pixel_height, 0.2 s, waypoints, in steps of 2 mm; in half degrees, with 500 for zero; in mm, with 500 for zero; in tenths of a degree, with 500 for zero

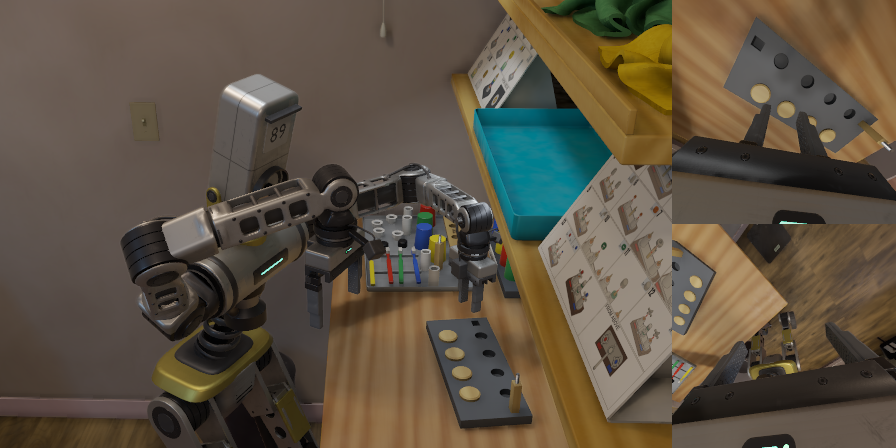R -5 701 1086, 0 100 0, -52 0 -85, 110. L 292 945 1464, 1 100 -1, 46 -1 -89, 37. Base. Camera 1932, 0 46 89, 100 1 0

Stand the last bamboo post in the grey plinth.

R335302615500500500500 L450261498500471501500 B500500500
